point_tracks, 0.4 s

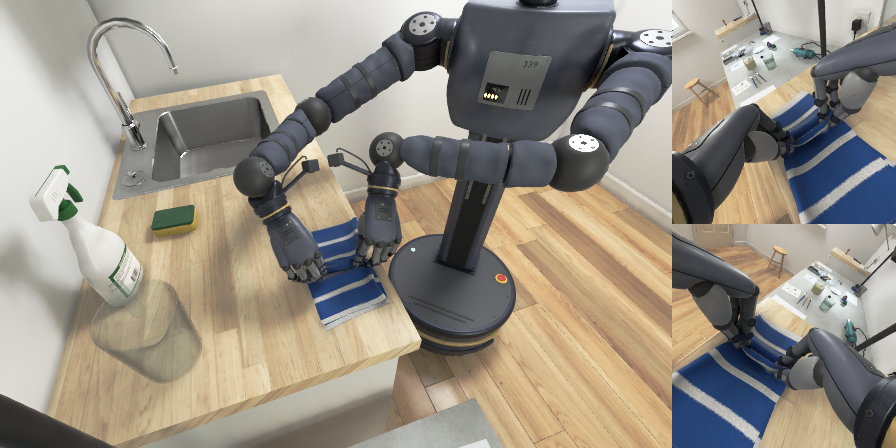R -35 92 682, 28 63 72, 44 58 -68, 0, tips 15 40 125, 22 51 126, 6 52 126, -12 46 121, -28 49 110. L 49 71 695, -25 74 63, -11 -66 74, 0, tips 16 -43 126, 23 -54 127, 2 -49 124, -12 -47 121, -28 -49 109. Camera 1482, -5 -70 -71
0: (296.1, 232.0, 0.595)
1: (315.8, 265.2, 0.689)
2: (319.8, 271.9, 0.675)
3: (0.015, 0.040, 0.125)
4: (0.022, 0.051, 0.126)
5: (0.006, 0.052, 0.126)
6: (-0.012, 0.046, 0.121)
7: (-0.028, 0.049, 0.110)
10: (378.0, 213.3, 0.620)
11: (358.2, 253.9, 0.702)
12: (359.8, 261.1, 0.687)
13: (0.016, -0.043, 0.126)
14: (0.023, -0.054, 0.127)
15: (0.002, -0.049, 0.124)
16: (-0.012, -0.047, 0.121)
17: (-0.028, -0.049, 0.109)

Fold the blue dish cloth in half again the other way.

0: (289.0, 223.0, 0.546)
1: (312.0, 261.9, 0.636)
2: (315.9, 269.0, 0.622)
3: (0.021, 0.083, 0.100)
4: (0.018, 0.026, 0.114)
5: (0.005, 0.040, 0.119)
6: (-0.012, 0.047, 0.121)
10: (379.7, 205.6, 0.565)
11: (358.5, 251.3, 0.647)
12: (359.7, 258.9, 0.631)
13: (0.017, -0.067, 0.116)
14: (0.020, -0.036, 0.120)
15: (0.005, -0.044, 0.122)
17: (-0.028, -0.050, 0.109)
